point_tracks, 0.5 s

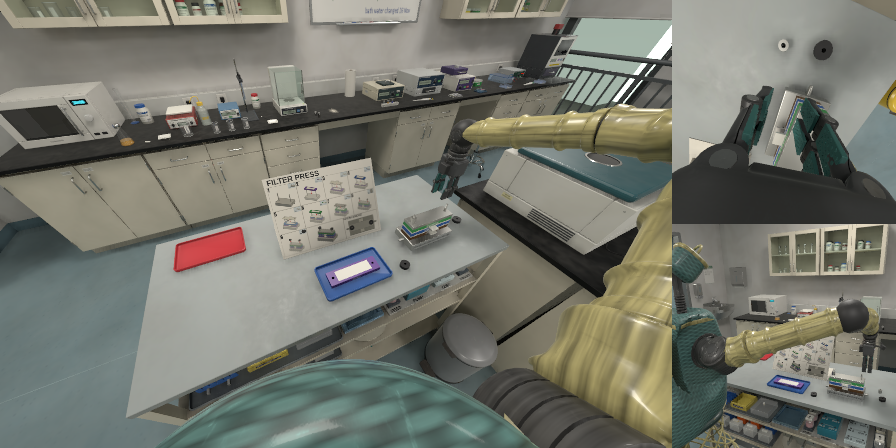R 426 -133 897, 1 72 70, 42 63 -65, 39. Base. Head -14 44. Camera 687, 0 -72 -70
0: (452.2, 162.8, 0.814)
1: (436.2, 186.0, 0.917)
2: (446.9, 193.9, 0.878)
base: (0.000, 0.000, 0.000)
head: (-0.241, 0.768)

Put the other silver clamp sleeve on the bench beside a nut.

0: (438.1, 166.4, 0.736)
1: (422.3, 191.6, 0.838)
2: (433.5, 200.4, 0.799)
